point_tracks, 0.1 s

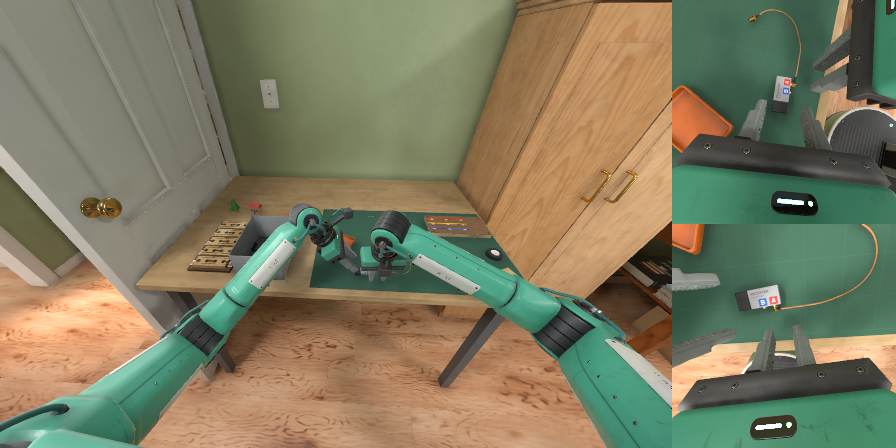R 119 151 664, -1 66 76, 100 -3 3, 24. L 51 113 691, 62 61 49, 4 60 -80, 46. Camera 1348, 0 -79 -61
0: (382.8, 252.1, 0.574)
1: (368.6, 275.5, 0.663)
2: (383.6, 275.0, 0.665)
10: (326.4, 237.4, 0.632)
11: (352.9, 268.8, 0.665)
12: (350.8, 252.8, 0.718)

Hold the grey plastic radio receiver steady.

0: (382.8, 252.0, 0.574)
1: (368.6, 275.4, 0.664)
2: (383.6, 274.9, 0.665)
10: (327.0, 238.4, 0.635)
11: (353.3, 269.6, 0.668)
12: (351.2, 253.6, 0.720)
